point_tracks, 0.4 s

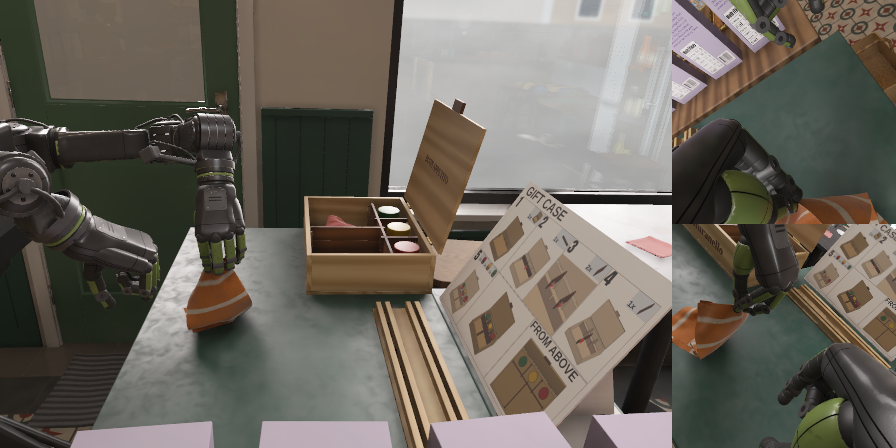R -283 98 684, -13 84 52, 87 -16 47, 19, tips 15 23 124, 15 71 126, 6 44 74, -10 41 66, -22 39 59. L -210 72 848, -7 86 51, -22 -51 83, 0, tips 11 -41 125, 21 -46 124, 4 -51 127, -13 -48 121, -28 -49 109. Base. Camera 1347, 4 -92 -38
0: (118.7, 220.6, 0.622)
1: (111.7, 298.4, 0.675)
2: (142.3, 292.0, 0.694)
3: (0.015, 0.023, 0.124)
4: (0.015, 0.071, 0.126)
5: (0.006, 0.044, 0.074)
6: (-0.010, 0.041, 0.066)
7: (-0.022, 0.039, 0.059)
10: (206.0, 203.0, 0.787)
11: (210.1, 262.1, 0.856)
12: (210.4, 269.0, 0.840)
13: (0.011, -0.041, 0.125)
14: (0.021, -0.046, 0.124)
15: (0.004, -0.051, 0.127)
16: (-0.013, -0.048, 0.121)
17: (-0.028, -0.049, 0.109)
base: (0.000, 0.000, 0.000)

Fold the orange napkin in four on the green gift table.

0: (118.8, 220.7, 0.622)
1: (111.6, 298.5, 0.675)
2: (142.5, 292.0, 0.694)
3: (0.015, 0.022, 0.124)
4: (0.015, 0.070, 0.126)
6: (-0.010, 0.040, 0.066)
7: (-0.021, 0.039, 0.059)
10: (207.0, 217.8, 0.782)
11: (210.7, 275.9, 0.852)
12: (211.1, 283.1, 0.835)
13: (0.017, -0.062, 0.117)
14: (0.019, -0.039, 0.121)
15: (0.005, -0.042, 0.123)
16: (-0.013, -0.047, 0.121)
